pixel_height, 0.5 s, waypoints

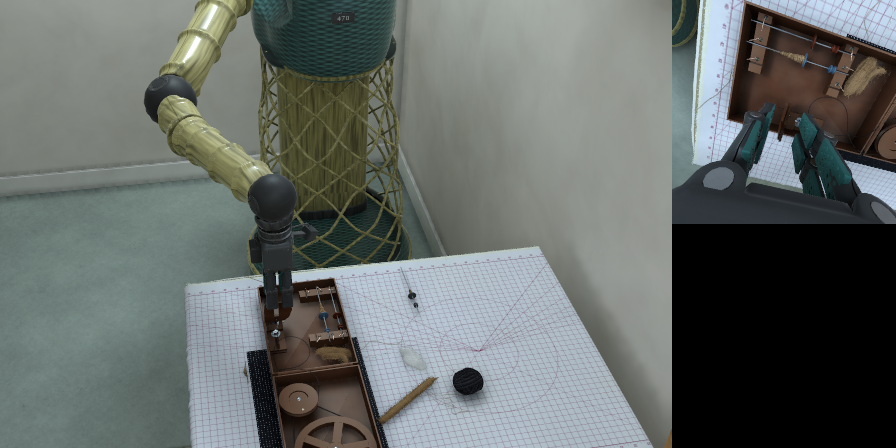R -106 1120 1212, 1 100 -1, 18 -1 -98, 34. Camera 1211, 0 62 79, 100 -1 0

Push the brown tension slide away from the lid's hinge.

R277297078501500501484
